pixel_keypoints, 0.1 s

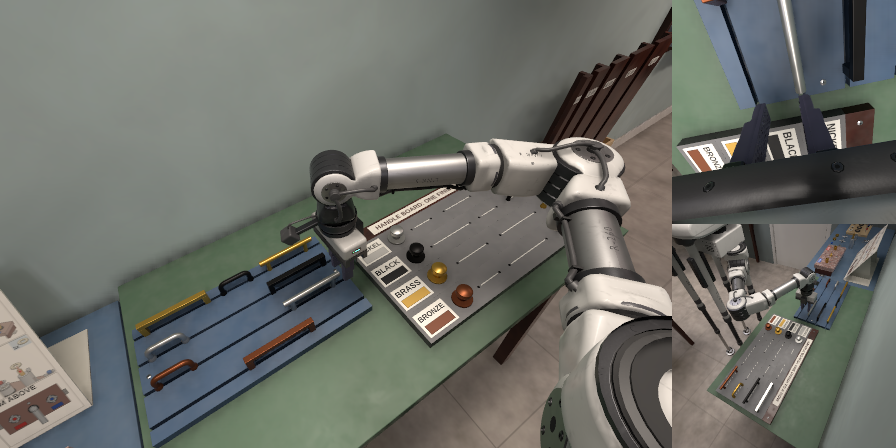R 12 86 645, 8 69 72, -54 -57 62, 30. Base. Camera 613, -8 -70 -71

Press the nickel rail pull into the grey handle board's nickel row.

R474512492489586491476562492 B500500500
